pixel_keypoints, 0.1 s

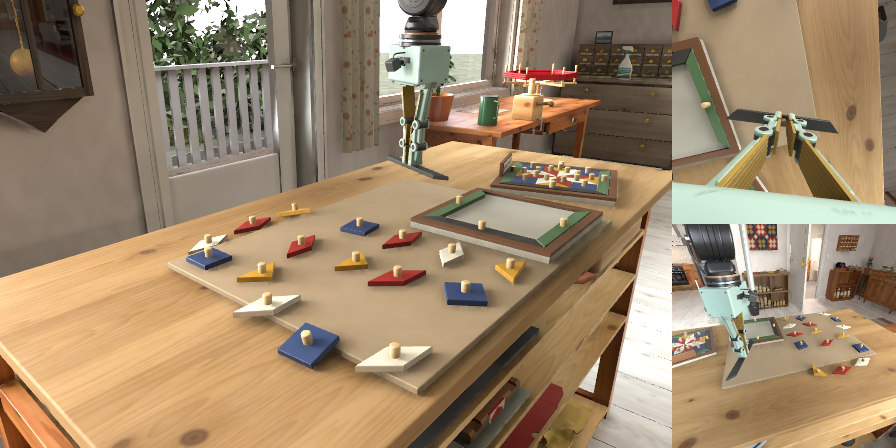R 177 -161 1199, -1 93 36, -45 -33 83, 11. Camera 1198, -2 -94 -35

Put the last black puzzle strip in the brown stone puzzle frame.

R606318471606401474600399466
